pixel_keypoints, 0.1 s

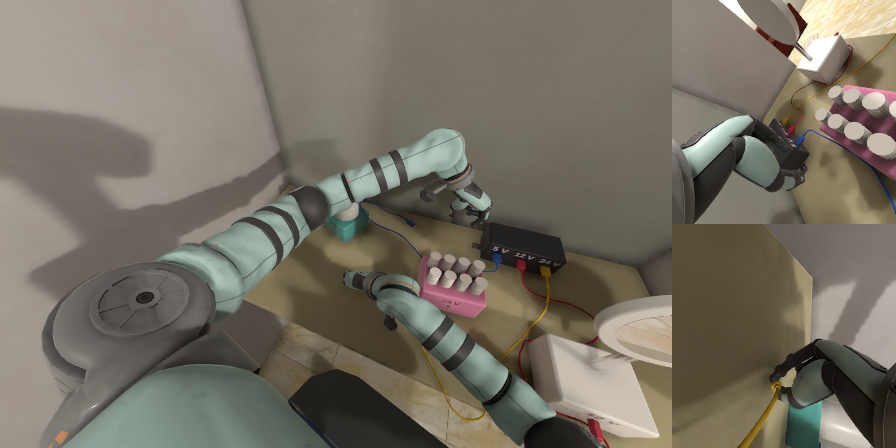R 63 150 635, 20 6 98, -96 -16 21, 0, tips 5 33 102, 21 42 104, 6 37 55. L 309 -9 539, 13 55 82, -90 -28 34, 18, tips 12 -18 105, 13 -61 105, 6 -36 62. Base. Head 35 42. Camera 1386, -6 -68 -73

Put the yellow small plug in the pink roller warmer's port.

R518593511527580509520578509t510512496i496490496m500500498 L648442501617489503637497498t500500500i500500500m500500500 B500500500 E500500
